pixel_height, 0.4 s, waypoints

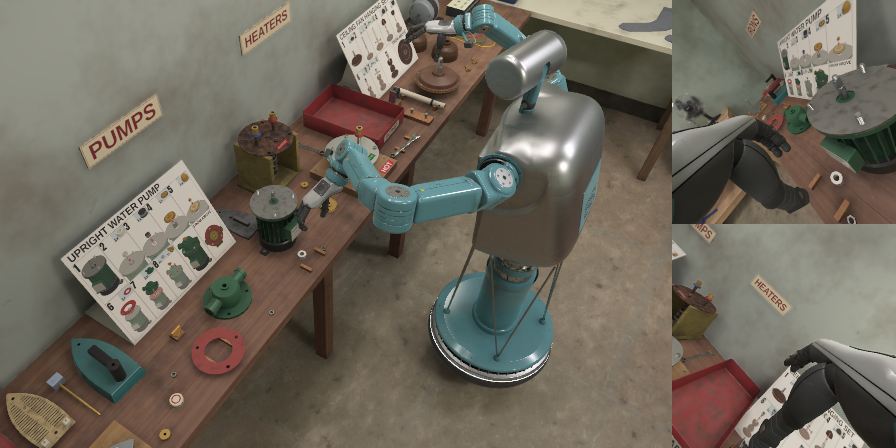R 289 1009 1706, -40 91 14, -85 -42 31, 96, tips 15 -12 123, 21 106 124, 4 106 125. L -64 1178 1086, -9 99 -4, 73 10 68, 57, tips 15 -10 124, 24 -80 126, 6 -83 125. Base. Camera 1347, 0 74 67, 100 0 0

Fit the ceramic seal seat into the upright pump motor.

R421049338500500500500 L304241076508501496480t500491500i500509500m500511500 B500500500
